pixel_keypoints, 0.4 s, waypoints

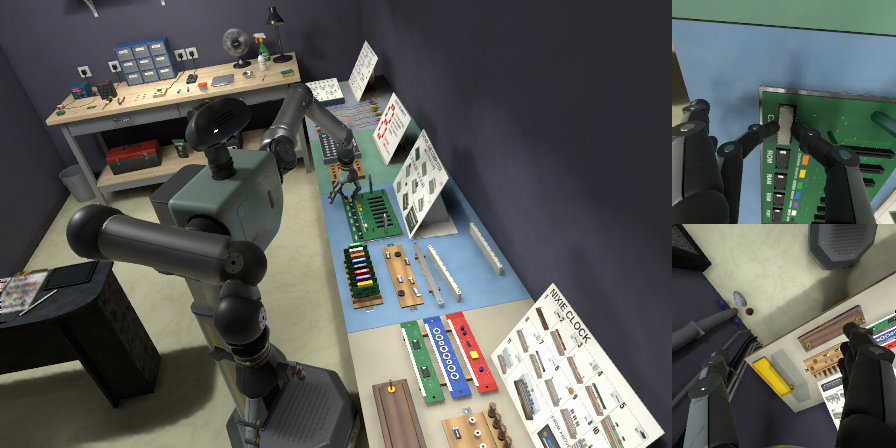R -113 325 832, 13 79 59, 34 -60 73, 126, tips 0 -75 145, 23 74 147, 0 74 147, -23 74 147. L 60 -124 2107, 8 80 59, 99 -14 6, 12, tips 0 17 145, 23 -87 141, 0 -13 147, -23 -86 141. Base. Camera 1188, -13 -79 -59

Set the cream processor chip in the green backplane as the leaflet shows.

R421707500417826500453719500 L510421498514455498510456498t500495498i500503501m500507497r500504502 B500500500
